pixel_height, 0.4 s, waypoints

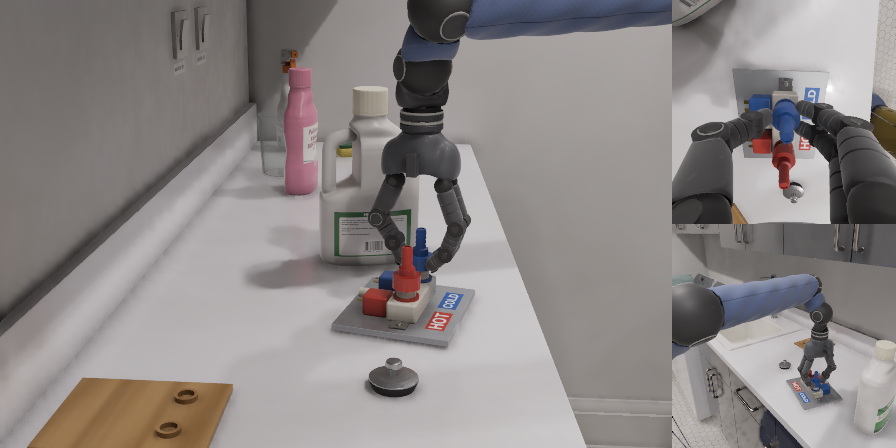R 119 389 1128, 1 100 -1, 93 -1 -36, 27, tips 0 -25 176, 15 24 178, -15 25 178. Base. Camera 469, 0 29 96, 100 0 0

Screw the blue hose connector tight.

R418251081502590500485t500517493i500484495m500487496 B500500500
